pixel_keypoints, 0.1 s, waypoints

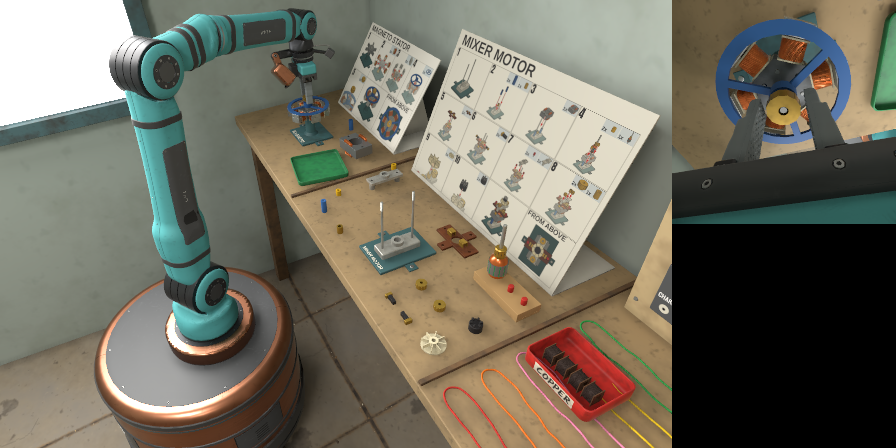R -92 -404 1575, 7 78 63, 34 57 -74, 38. Camera 802, -7 -78 -63

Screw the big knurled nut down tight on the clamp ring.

R466254500469308491472311510
